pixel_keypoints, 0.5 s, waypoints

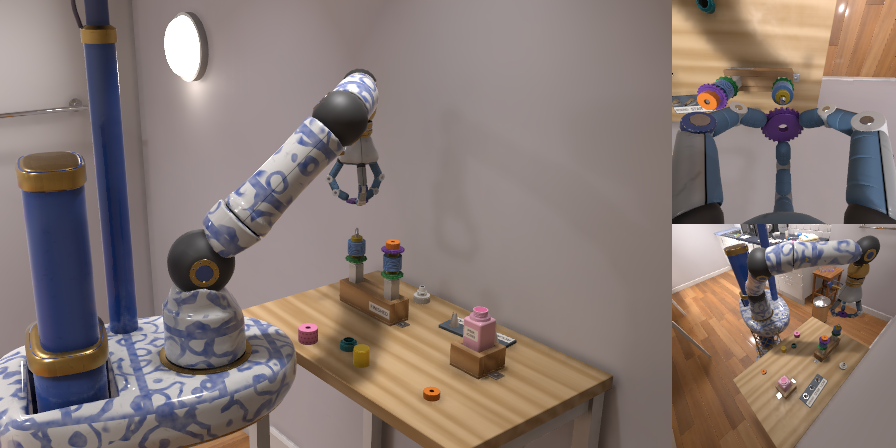R 46 -50 1725, -1 95 31, -16 -31 94, 40, tips 0 -30 132, 24 13 133, -24 13 133. Base. Camera 725, 0 -95 -31

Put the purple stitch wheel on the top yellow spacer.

R521417501521499513518487503t500505498i493496496m508495495
